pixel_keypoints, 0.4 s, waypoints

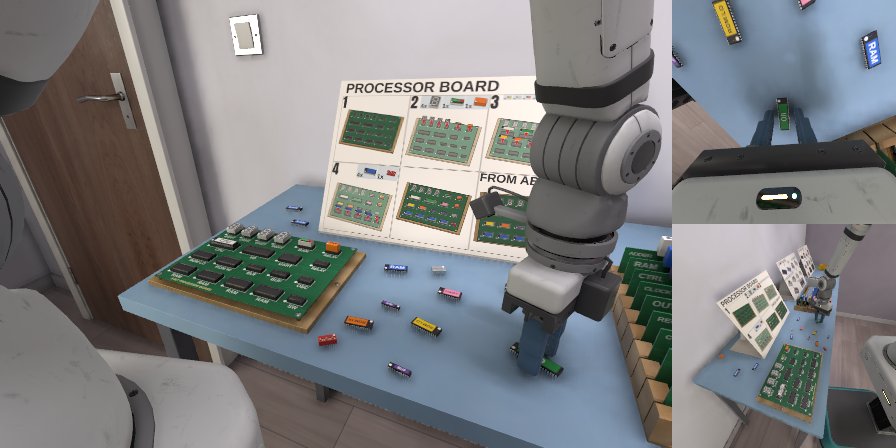R 219 138 390, 5 90 43, 78 -31 54, 29. Base. Camera 324, -6 -90 -44

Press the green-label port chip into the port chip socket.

R724547501693701512707677490
